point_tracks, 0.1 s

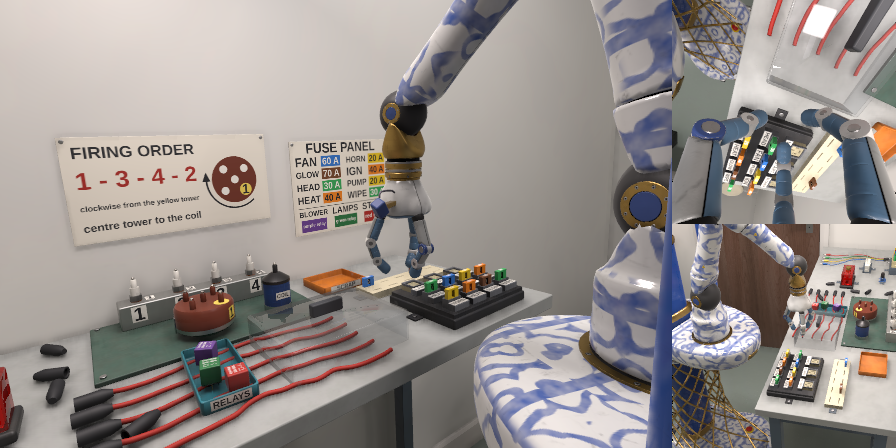R 117 71 656, 4 98 22, -46 -17 87, 43, tips 0 -29 146, 26 15 147, -25 14 147. Base. Camera 304, -6 -98 -17
0: (402.4, 195.0, 0.630)
1: (414.2, 268.9, 0.628)
2: (391.9, 259.2, 0.683)
3: (0.000, -0.029, 0.146)
4: (0.026, 0.015, 0.147)
5: (-0.025, 0.014, 0.147)
base: (0.000, 0.000, 0.000)

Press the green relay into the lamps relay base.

0: (373.5, 198.5, 0.606)
1: (385.5, 275.5, 0.603)
2: (365.6, 264.9, 0.659)
